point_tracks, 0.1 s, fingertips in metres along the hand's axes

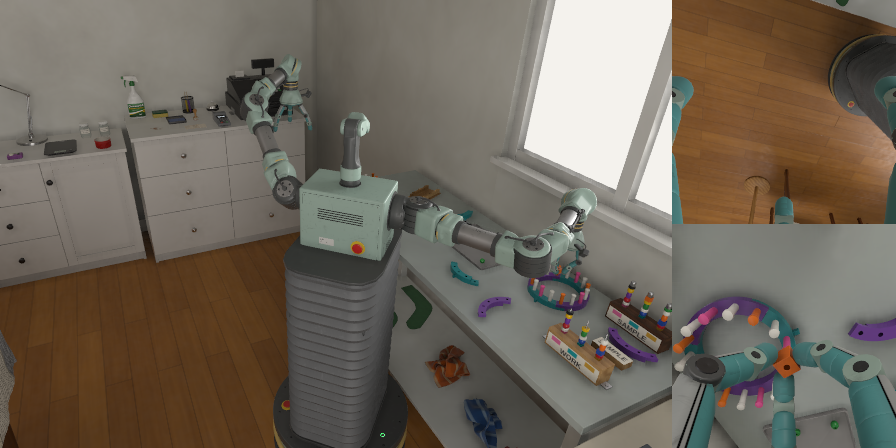R 713 141 1571, -2 87 49, -91 -21 35, 16, tips 0 -15 147, 14 9 147, -15 9 147. L -185 -414 2057, -2 87 49, 94 18 -29, 142, tips 0 82 147, 71 -41 147, -71 -41 147. Base. Camera 1044, 2 -87 -49
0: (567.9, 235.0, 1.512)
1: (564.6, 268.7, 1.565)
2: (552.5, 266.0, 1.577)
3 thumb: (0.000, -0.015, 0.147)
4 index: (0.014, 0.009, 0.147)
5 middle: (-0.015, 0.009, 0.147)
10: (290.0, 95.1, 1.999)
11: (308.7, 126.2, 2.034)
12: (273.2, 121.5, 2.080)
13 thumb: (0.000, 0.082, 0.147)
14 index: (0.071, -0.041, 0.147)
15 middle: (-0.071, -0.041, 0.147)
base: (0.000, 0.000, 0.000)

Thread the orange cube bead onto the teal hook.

0: (578.4, 243.2, 1.450)
1: (571.9, 277.5, 1.505)
2: (564.6, 275.6, 1.513)
3 thumb: (0.000, -0.011, 0.145)
4 index: (0.009, 0.007, 0.145)
5 middle: (-0.010, 0.006, 0.145)
10: (290.0, 95.1, 1.999)
11: (308.7, 126.2, 2.034)
12: (273.2, 121.4, 2.081)
